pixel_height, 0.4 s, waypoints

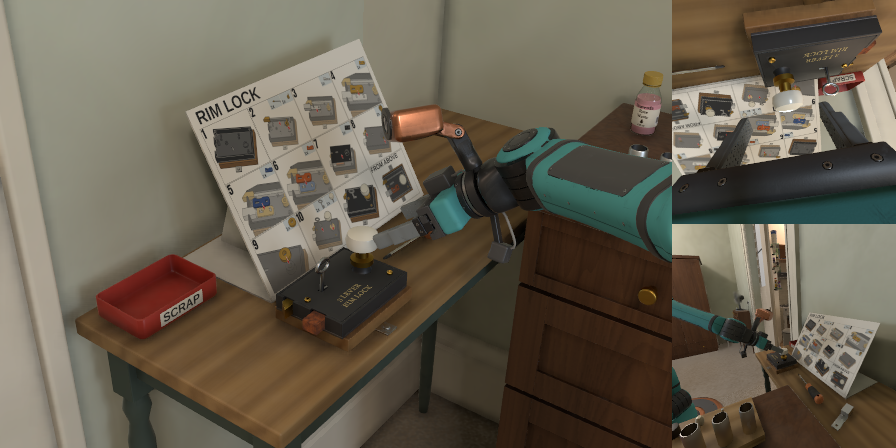R 90 591 1028, -73 58 38, -46 0 -89, 84. Base. Camera 725, 0 50 87, 100 -1 0

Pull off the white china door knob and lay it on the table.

R389227128500500500481 B500500500
